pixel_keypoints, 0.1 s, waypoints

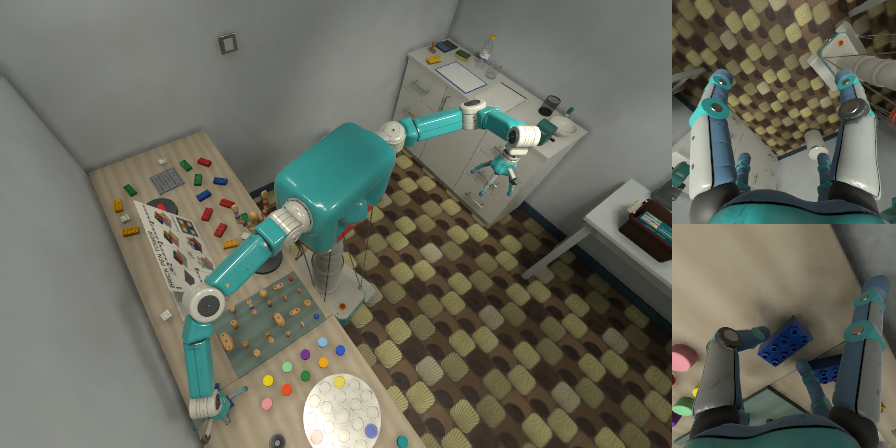R -380 614 1109, -6 53 85, -63 -68 37, 45, tips 0 -29 123, 92 0 112, 0 29 123, -92 0 112. L 558 -151 1195, -7 54 84, -66 61 -45, 126, tips 0 73 123, 73 0 123, 0 -73 123, -73 0 123. Base. Camera 1321, 7 -54 -84

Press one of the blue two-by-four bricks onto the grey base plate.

R378769511391783511383762508t500505500i504500496m500495500r496500496 L670401500644453500662420501 B500500500
